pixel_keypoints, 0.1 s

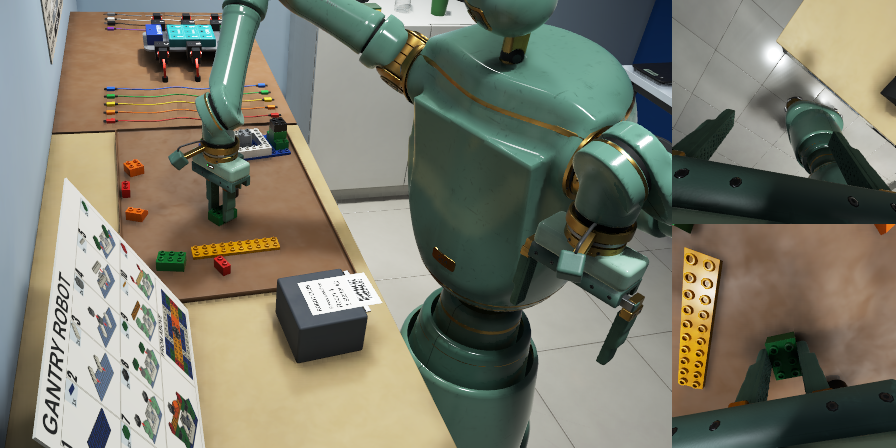R -223 -26 1265, -9 83 55, -76 -42 50, 31. L 265 115 768, -9 82 57, -65 -48 59, 110. Base. Camera 1563, 9 -82 -57

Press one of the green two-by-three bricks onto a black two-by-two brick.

R384390501388474507381469495 L754522500 B500500500
